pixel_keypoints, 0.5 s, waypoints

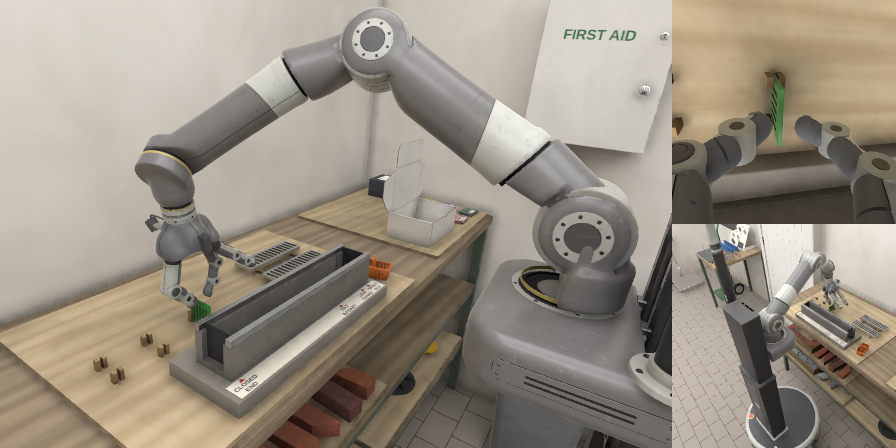R -277 139 887, 4 87 50, 55 -44 71, 19, tips 0 -23 175, 30 125 157, 0 19 178, -30 124 158. Base. Camera 542, 7 -94 -35

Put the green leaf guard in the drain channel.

R352538506359615513368606500t500507500i500500500m500491500r500501500 B500500500
